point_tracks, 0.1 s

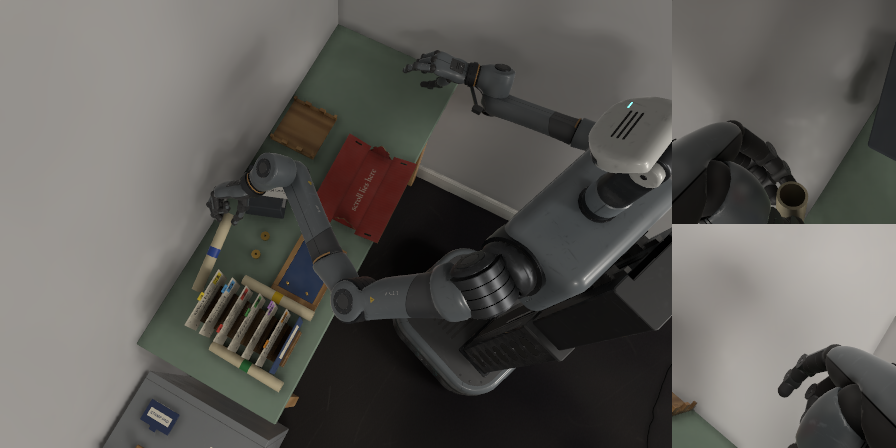R 220 -408 1518, -72 -1 69, -63 -39 -67, 44, tips 17 5 121, 27 88 122, 6 44 75, -13 41 66. L -272 -17 1393, -22 79 58, 91 37 -16, 21, tips 16 -29 123, 25 -67 125, 6 -65 124, -14 -43 57. Base. Camera 2267, -1 -30 -95
0: (453.1, 66.4, 1.435)
1: (421.3, 81.1, 1.540)
2: (408.7, 67.7, 1.497)
3: (0.017, 0.005, 0.121)
4: (0.027, 0.088, 0.122)
5: (0.006, 0.044, 0.075)
6: (-0.013, 0.041, 0.066)
10: (232.5, 176.3, 1.324)
11: (234.3, 219.2, 1.389)
12: (220.0, 213.1, 1.396)
13: (0.016, -0.029, 0.123)
14: (0.025, -0.067, 0.125)
15: (0.006, -0.065, 0.124)
16: (-0.014, -0.043, 0.057)
base: (0.000, 0.000, 0.000)

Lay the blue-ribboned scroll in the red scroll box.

0: (453.1, 66.4, 1.435)
1: (421.3, 81.2, 1.540)
2: (408.7, 67.7, 1.497)
10: (232.4, 176.5, 1.324)
11: (231.6, 218.3, 1.391)
12: (222.4, 214.4, 1.395)
13: (0.019, -0.039, 0.120)
14: (0.024, -0.061, 0.124)
15: (0.006, -0.063, 0.123)
16: (-0.013, -0.043, 0.057)
